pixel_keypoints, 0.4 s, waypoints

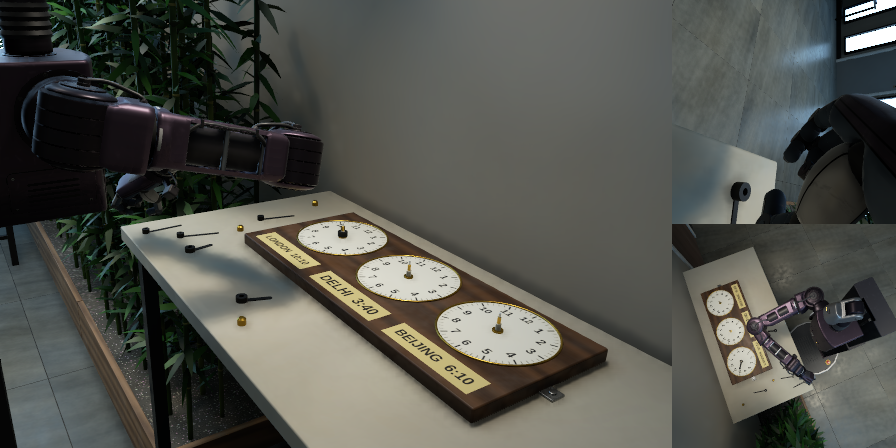R -382 -19 1214, -3 66 75, -100 -1 -4, 14, tips 14 21 90, 14 58 91, 5 36 63, -8 34 55, -18 33 50. Base. Camera 474, 3 -93 -36

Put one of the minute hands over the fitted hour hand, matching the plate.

R297445529317509526303508527t500500500i500500500m500500500r500500500l501500499
